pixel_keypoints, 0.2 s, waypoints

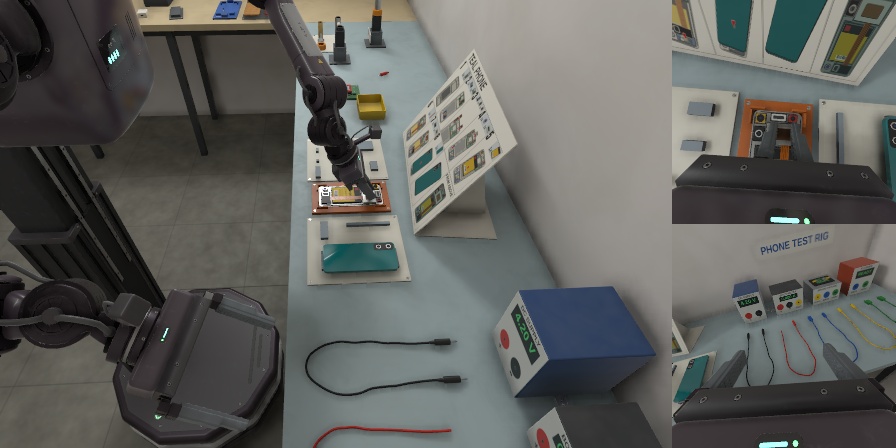R -102 173 468, 88 39 27, -15 77 -62, 110. L 85 -82 976, 50 58 65, 5 73 -69, 18. Base. Camera 681, 0 -69 -73

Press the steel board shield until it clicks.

R315667500429639500398802500 L510398496534464482531432510 B500500500
